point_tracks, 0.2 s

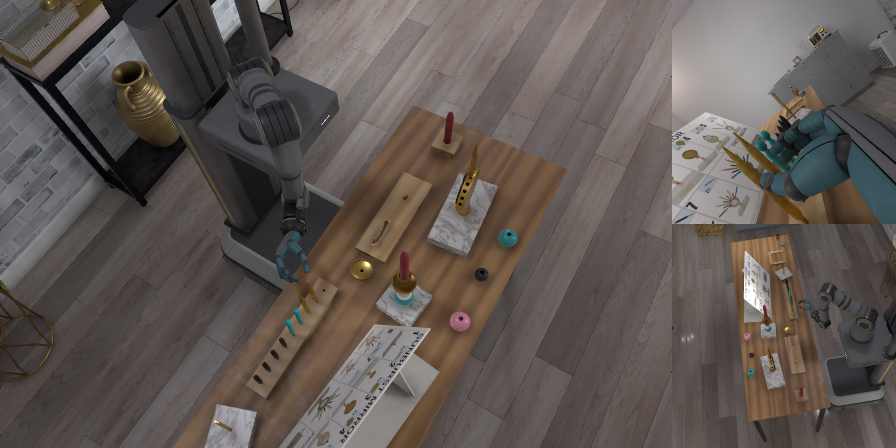R -86 118 1356, 57 71 -43, -82 56 -17, 20, tips 13 23 105, 20 56 106, 5 55 105. Base. Camera 2103, -10 -46 -88
0: (273.4, 236.4, 1.407)
1: (306.1, 267.3, 1.360)
2: (292.4, 276.7, 1.353)
3: (0.013, 0.023, 0.105)
4: (0.020, 0.056, 0.106)
5: (0.005, 0.055, 0.105)
base: (0.000, 0.000, 0.000)

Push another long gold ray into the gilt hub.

0: (278.0, 244.7, 1.409)
1: (310.8, 275.7, 1.361)
2: (297.1, 285.2, 1.354)
3: (0.013, 0.023, 0.104)
4: (0.019, 0.056, 0.106)
base: (0.000, 0.000, 0.001)
